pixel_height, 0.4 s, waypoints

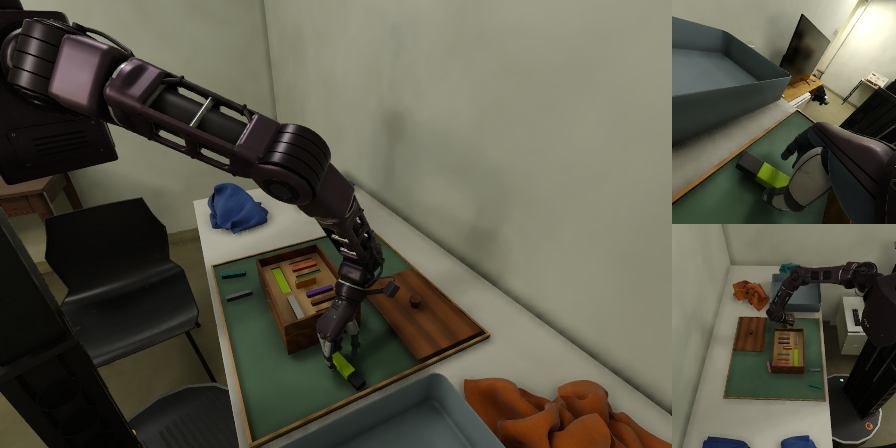R 1 534 419, 15 97 -20, -79 0 -62, 25, tips 12 13 105, 12 65 105, 6 37 62, -8 33 55, -18 33 50. Base. Camera 573, -1 49 87, 100 3 0

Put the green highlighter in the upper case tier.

R343363022500498499486t500509500i500489500m500499500l499500499 B500500500
